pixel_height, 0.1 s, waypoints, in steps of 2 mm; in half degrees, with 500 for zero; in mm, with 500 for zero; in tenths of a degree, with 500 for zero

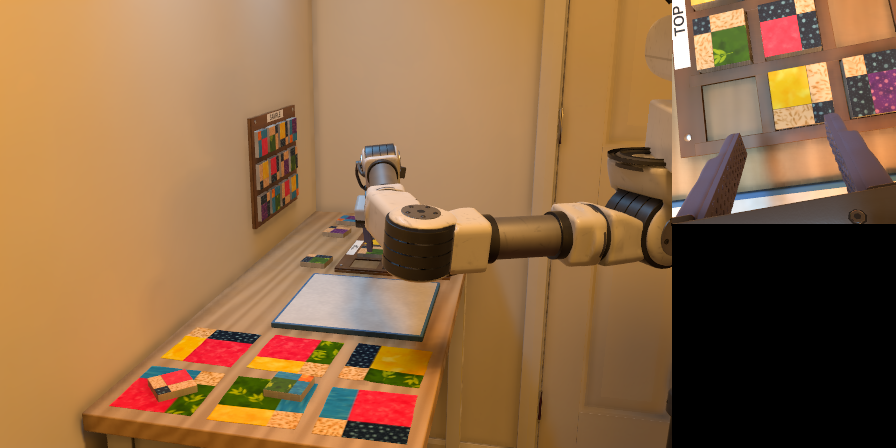R 99 418 1348, 9 87 49, 98 1 -20, 61. Base. Camera 1283, 0 26 96, 100 1 0

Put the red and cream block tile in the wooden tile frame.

R379247434499495499500 B500500500
